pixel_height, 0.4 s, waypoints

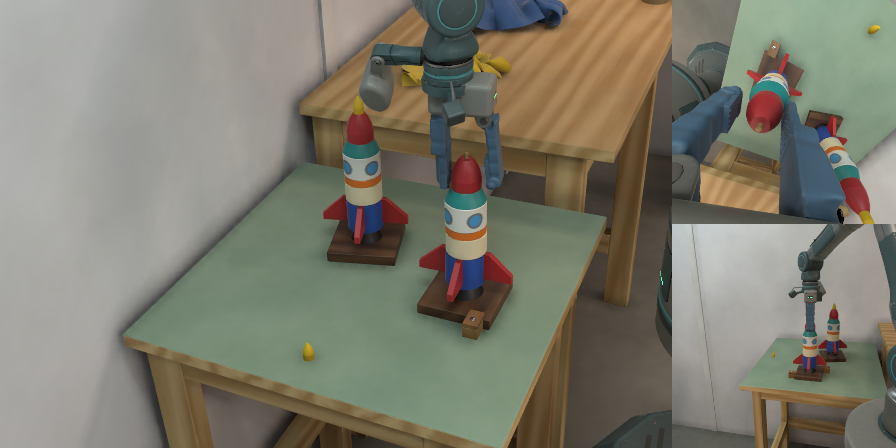R 111 615 1070, 1 100 0, -95 1 31, 51. Base. Camera 823, -4 54 84, 100 7 0

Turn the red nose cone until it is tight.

R453183210499389500500 B500500500
